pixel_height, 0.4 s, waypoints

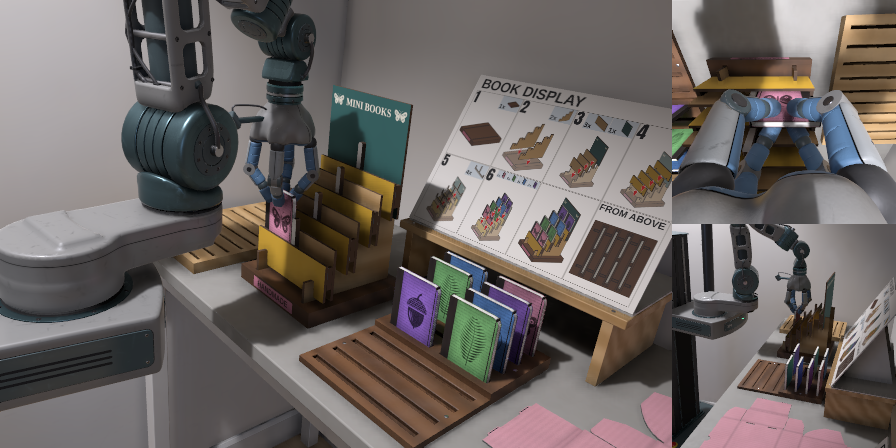R -69 318 941, 1 100 1, 11 -1 99, 17, tips 0 -18 156, 18 0 157, 0 18 156, -18 0 156. Base. Camera 492, 3 36 93, 100 -8 0

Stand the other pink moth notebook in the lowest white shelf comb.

R280193174500499500509t500495501i505500500m500505500r495500500 B500500500
